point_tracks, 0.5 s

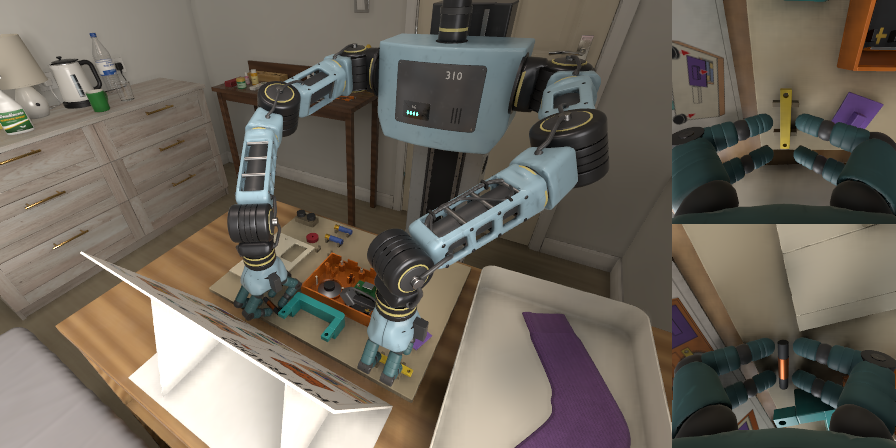R -135 176 717, 4 81 59, 75 -42 52, 15, tips 19 -15 109, 19 16 109, -19 16 109, -19 -16 109. L 93 227 575, 5 81 59, 53 -52 67, 19, tips 19 18 109, 19 -17 109, -19 -18 109, -19 18 109. Base. Camera 563, -4 -81 -59
0: (260.8, 264.9, 0.646)
1: (263.3, 311.5, 0.708)
2: (277.3, 302.5, 0.726)
3: (0.019, -0.015, 0.109)
4: (0.019, 0.016, 0.109)
5: (-0.019, 0.016, 0.109)
6: (-0.019, -0.016, 0.109)
10: (394.2, 311.4, 0.504)
11: (394.9, 349.3, 0.588)
12: (385.1, 367.4, 0.562)
13: (0.019, 0.018, 0.109)
14: (0.019, -0.017, 0.109)
15: (-0.019, -0.018, 0.109)
16: (-0.019, 0.018, 0.109)
base: (0.000, 0.000, 0.000)

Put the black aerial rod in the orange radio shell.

0: (261.1, 266.3, 0.648)
1: (266.4, 310.7, 0.713)
2: (274.9, 305.2, 0.724)
3: (0.019, -0.008, 0.109)
4: (0.019, 0.008, 0.109)
5: (-0.019, 0.008, 0.109)
6: (-0.019, -0.008, 0.109)
10: (394.0, 311.8, 0.504)
11: (394.8, 349.6, 0.588)
12: (384.9, 367.7, 0.562)
14: (0.019, -0.018, 0.109)
